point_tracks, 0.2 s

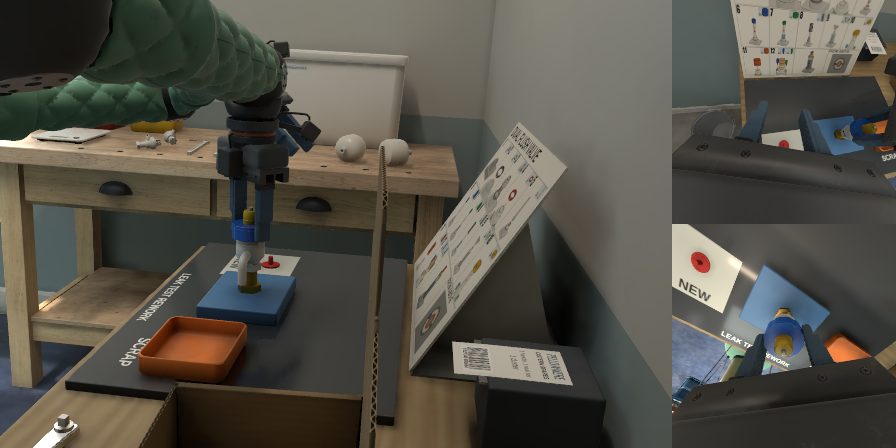R -119 5 992, -5 96 27, 63 24 -74, 49. L -61 -128 1158, 65 75 -12, -42 22 -88, 44. Base. Camera 396, 5 -96 -26
0: (251.3, 140.6, 0.960)
1: (236.0, 220.5, 1.018)
2: (263.2, 232.7, 0.966)
10: (250.4, 90.3, 1.173)
11: (287.9, 146.6, 1.130)
12: (306.3, 141.9, 1.186)
base: (0.000, 0.000, 0.000)

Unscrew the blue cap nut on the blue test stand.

0: (251.6, 140.2, 0.961)
1: (226.6, 221.2, 1.010)
2: (274.4, 231.0, 0.974)
10: (250.4, 90.4, 1.173)
11: (287.9, 146.7, 1.130)
12: (306.3, 142.0, 1.186)
